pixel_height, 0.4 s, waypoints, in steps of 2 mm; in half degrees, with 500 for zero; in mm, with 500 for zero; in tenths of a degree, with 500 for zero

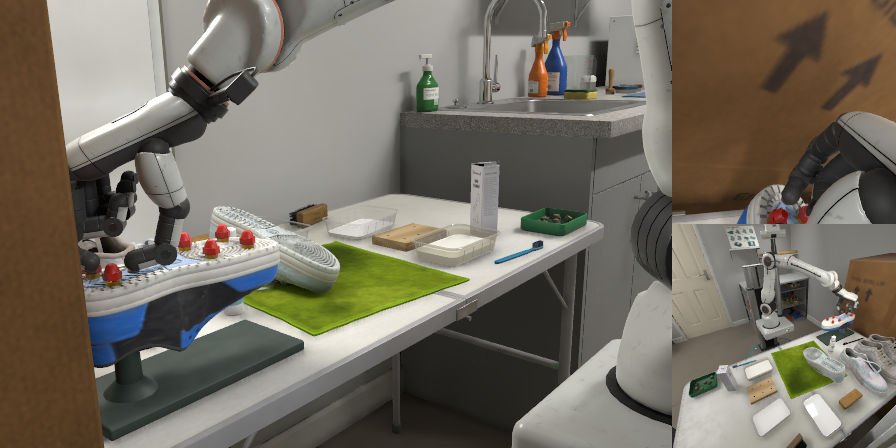R -239 210 652, -11 99 -2, -98 -11 -19, 10, tips 24 44 155, 25 89 157, 9 63 97, -14 59 86, -31 57 78. Base. Camera 1072, -1 24 97, 100 3 0

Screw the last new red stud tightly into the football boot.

R109271431499456500498t500500500i500499500m500499508r500497506l501498506 B500500500
